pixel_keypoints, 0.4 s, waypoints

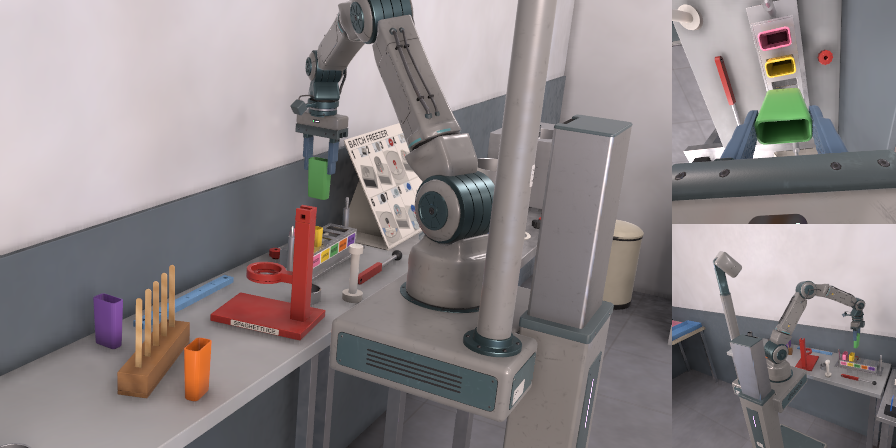R -37 -130 1978, -6 95 30, -85 -21 49, 51. Base. Camera 701, 7 -95 -30

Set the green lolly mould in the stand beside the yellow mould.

R488391521497471523473464519
